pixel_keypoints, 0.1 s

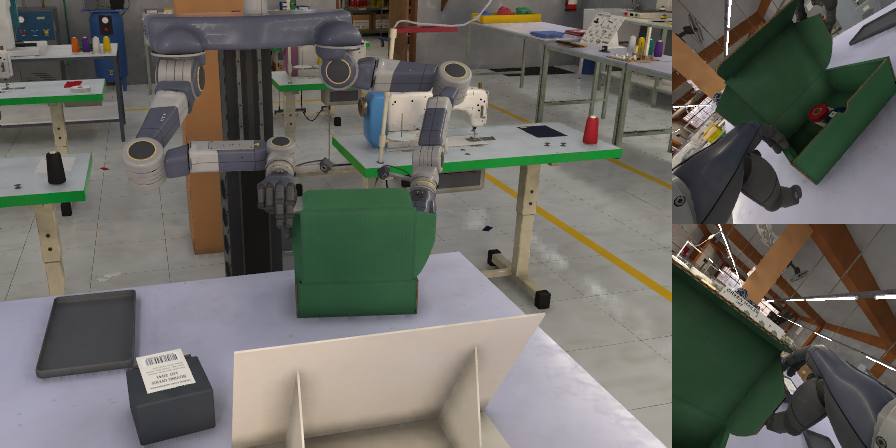R -102 6 1462, 2 95 -30, 2 -30 -95, 62, tips 18 8 124, 24 85 125, 6 85 125, -10 40 67, -21 39 60. L 166 55 1646, -7 100 7, 24 -5 97, 56, tips 15 -12 124, 24 -82 125, 6 -83 125, -9 -40 66, -21 -39 60. Base. Camera 732, 0 -93 -36

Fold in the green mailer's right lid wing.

R457421502457512500455495504t502500500i500499500m500499500r500500500l500500500 L575465500573539505568547501t500500500i500500500m500495504r500500500l500500500 B500500500
